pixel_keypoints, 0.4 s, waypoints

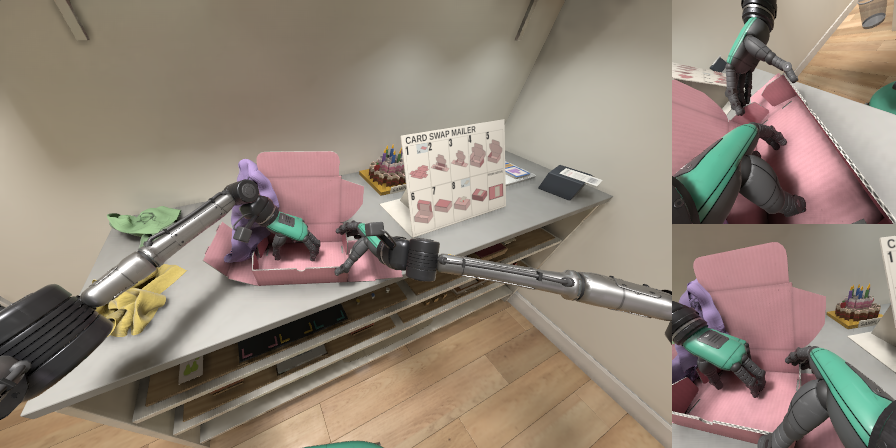R 9 65 565, -71 45 54, 6 -73 68, 96, tips 16 -15 120, 21 107 122, 7 112 122, -13 114 119, -28 106 101. L -111 86 613, -6 74 67, -99 1 -11, 78, tips 15 0 125, 23 -93 125, 6 -94 125, -10 -41 66, -22 -39 60. Base. Head -6 33. Camera 489, 1 -75 -66

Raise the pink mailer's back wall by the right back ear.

R541506521501565515503515511t500515504i500491504m498491504r501490503l500496503 L458504523439552513478552519t500500500i501500501m499491502r500500500l500499500 B500500500 E501500
